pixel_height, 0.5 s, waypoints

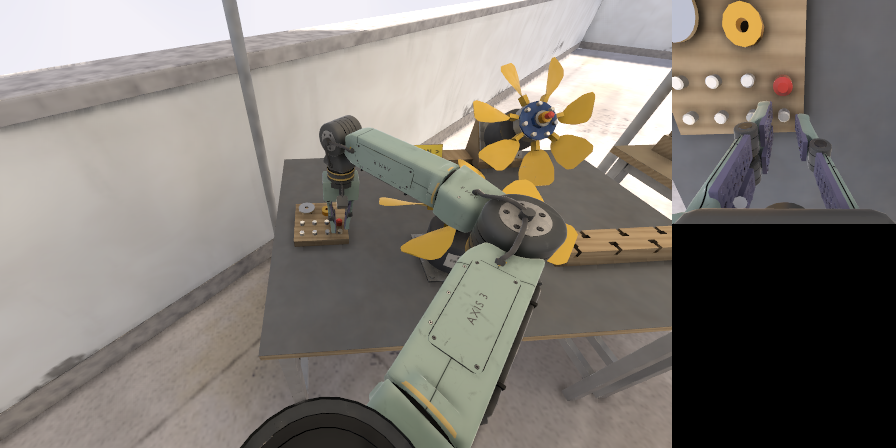R 11 499 534, 0 100 -1, 100 0 4, 23. Base. Camera 560, 0 69 73, 100 0 0

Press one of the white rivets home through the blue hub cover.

R339226042501500501477 B500500500
